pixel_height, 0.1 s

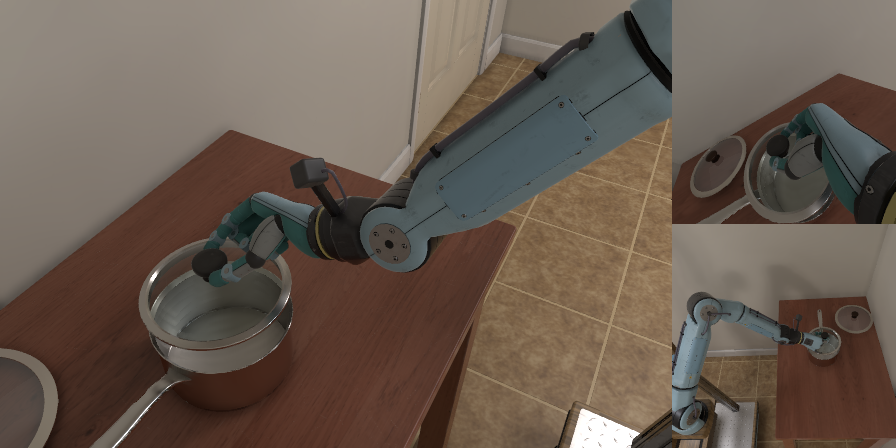R -135 489 481, -79 57 -25, -30 0 95, 20, tips 15 22 124, 14 69 125, 6 45 63, -10 43 56, -22 41 51. Camera 673, 0 67 74, 100 0 0

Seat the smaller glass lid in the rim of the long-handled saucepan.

R218263177501500502485t503523494i504478493m500500500r500500500l501499500
